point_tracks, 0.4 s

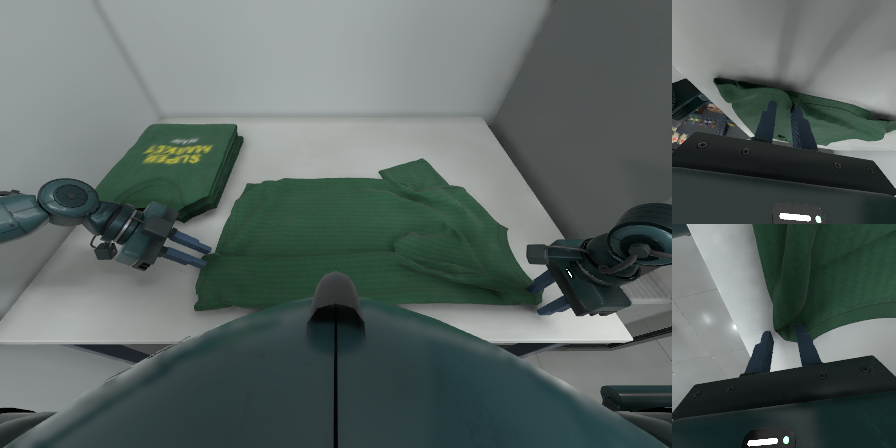R 384 141 470, 0 62 79, -2 -79 62, 32. L -273 65 508, 65 47 61, 1 -80 61, 22. Base. Head 0 52. Camera 1279, 0 -62 -79
0: (591.4, 267.7, 0.375)
1: (547.3, 312.1, 0.454)
2: (532.9, 285.1, 0.486)
10: (133.2, 228.2, 0.435)
11: (203.6, 246.3, 0.521)
12: (196.8, 264.2, 0.495)
base: (0.000, 0.000, 0.000)
head: (-0.001, 0.908)

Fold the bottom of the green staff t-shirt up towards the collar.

0: (602.2, 262.0, 0.363)
1: (555.4, 309.9, 0.440)
2: (539.3, 280.2, 0.474)
10: (125.8, 228.2, 0.433)
11: (198.0, 245.7, 0.520)
12: (190.3, 265.0, 0.493)
head: (-0.001, 0.907)
